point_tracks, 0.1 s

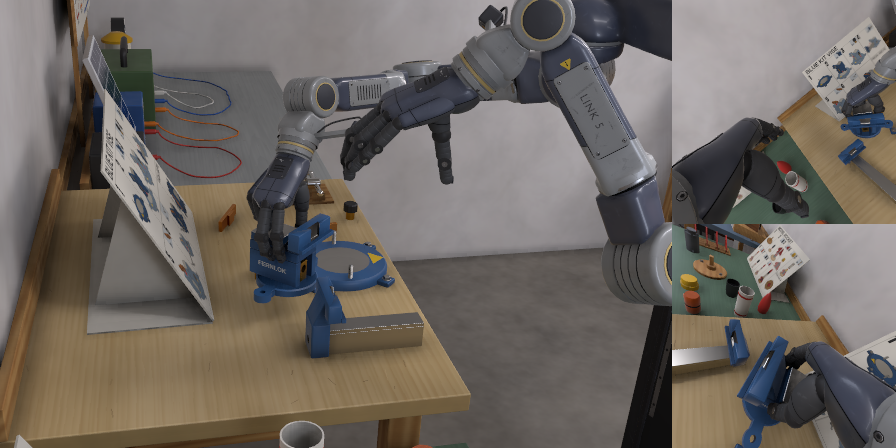R -74 33 1275, 6 93 37, -52 35 -78, 50, tips 15 15 125, 24 79 126, 6 80 126, -10 43 55, -22 42 50. L 75 -66 977, -15 85 51, 99 12 9, 96, tips 15 12 123, 21 -106 124, 4 -106 125, -13 -107 122, -28 -104 102. Base. Camera 692, 4 -91 -42
0: (281.2, 170.8, 1.230)
1: (299.7, 236.1, 1.302)
2: (274.5, 252.5, 1.247)
3: (0.015, 0.015, 0.125)
4: (0.024, 0.079, 0.126)
5: (0.006, 0.080, 0.126)
6: (-0.010, 0.043, 0.055)
7: (-0.022, 0.042, 0.050)
10: (418.1, 73.2, 0.915)
11: (445.4, 173.9, 0.982)
12: (349.9, 161.5, 0.972)
13: (0.015, 0.012, 0.123)
14: (0.021, -0.106, 0.124)
15: (0.004, -0.106, 0.125)
16: (-0.013, -0.107, 0.122)
17: (-0.028, -0.104, 0.102)
base: (0.000, 0.000, 0.000)

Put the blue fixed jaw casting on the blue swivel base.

0: (294.0, 159.1, 1.251)
1: (308.1, 224.3, 1.320)
2: (293.6, 237.9, 1.274)
3: (0.019, 0.054, 0.113)
4: (0.022, 0.058, 0.121)
5: (0.005, 0.060, 0.120)
7: (-0.021, 0.041, 0.051)
10: (419.2, 72.8, 0.915)
11: (446.3, 173.6, 0.981)
12: (350.8, 161.1, 0.971)
